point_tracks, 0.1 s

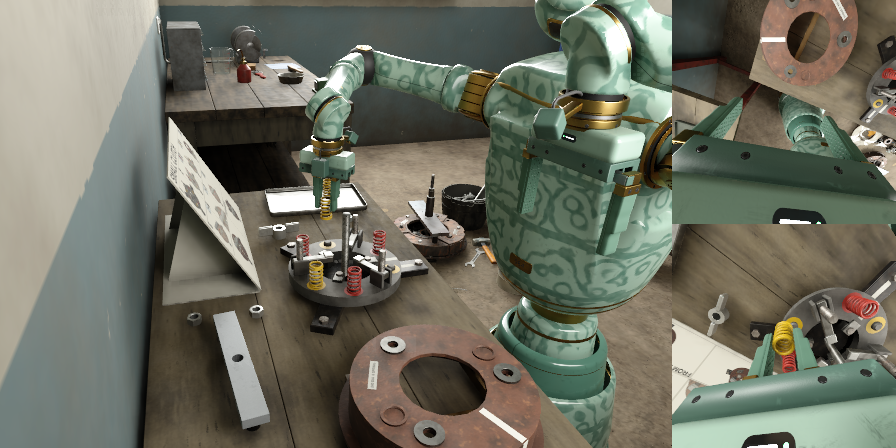R -22 -45 1120, -3 90 44, 91 21 -36, 26. L 273 -3 605, -2 90 44, -45 -40 80, 110. Base. Camera 582, 2 -90 -44
0: (326.3, 150.6, 1.067)
1: (315.8, 200.5, 1.128)
2: (334.7, 204.5, 1.112)
10: (586.2, 122.1, 0.553)
11: (522.3, 200.9, 0.657)
12: (610.4, 244.4, 0.553)
base: (0.000, 0.000, 0.000)

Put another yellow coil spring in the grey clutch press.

0: (341.4, 155.8, 1.030)
1: (335.2, 208.7, 1.085)
2: (343.8, 210.4, 1.078)
10: (586.7, 122.2, 0.552)
11: (522.6, 200.9, 0.657)
12: (610.8, 244.5, 0.553)
